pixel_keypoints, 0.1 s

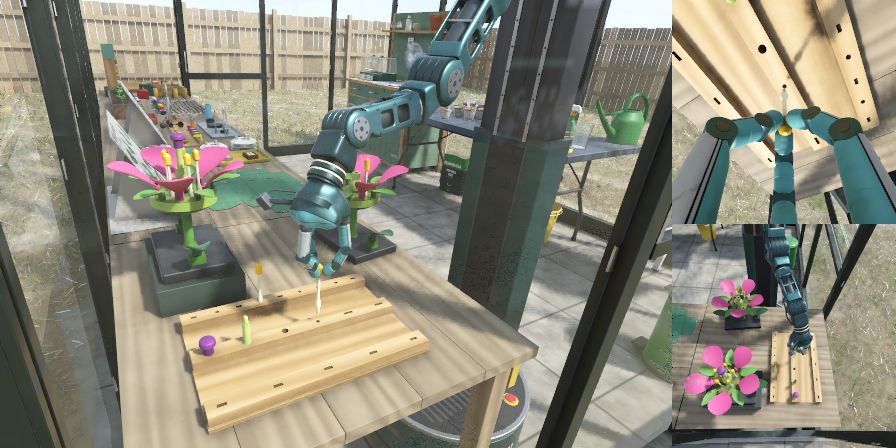R -31 77 717, -4 91 41, 53 -33 78, 6, tips 0 -10 151, 10 6 152, -11 7 152. Base. Camera 509, 4 -91 -41

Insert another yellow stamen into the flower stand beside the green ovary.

R484434505478535503488526508t500518489i476486482m524487483
